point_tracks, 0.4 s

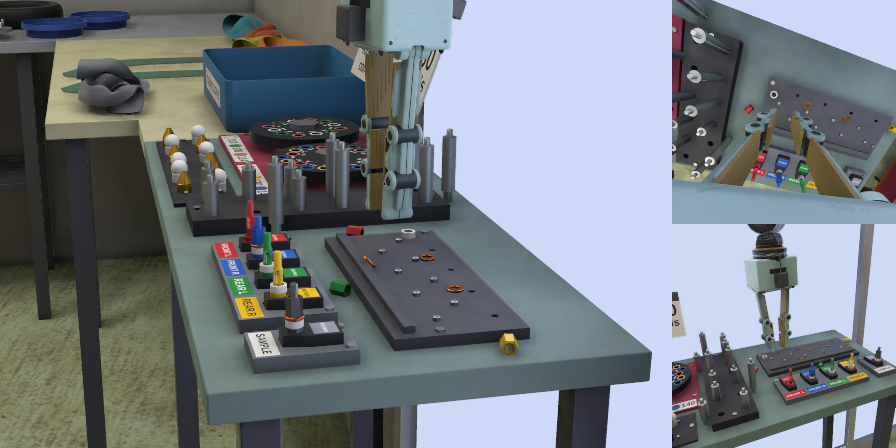R 59 -35 1242, -2 96 27, 38 26 -89, 30. Camera 1208, 0 -96 -29
0: (391.3, 83.5, 1.209)
1: (378.8, 186.1, 1.264)
2: (397.9, 196.7, 1.220)

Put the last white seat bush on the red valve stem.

0: (409.2, 93.5, 1.247)
1: (394.6, 192.2, 1.303)
2: (420.2, 202.3, 1.263)
